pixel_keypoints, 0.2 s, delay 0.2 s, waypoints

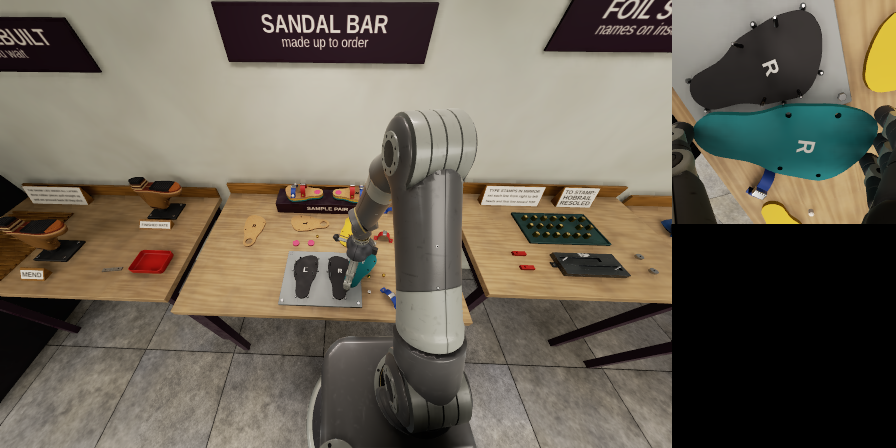R 86 165 905, 0 65 76, 42 -69 59, 152, tips 0 -109 165, 30 104 169, 0 109 166, -30 103 169. Base. Camera 1701, 0 -65 -76

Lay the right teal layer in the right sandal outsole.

R505538490505594482504537497t500504503i500500500m500492504r500500500 B501500500
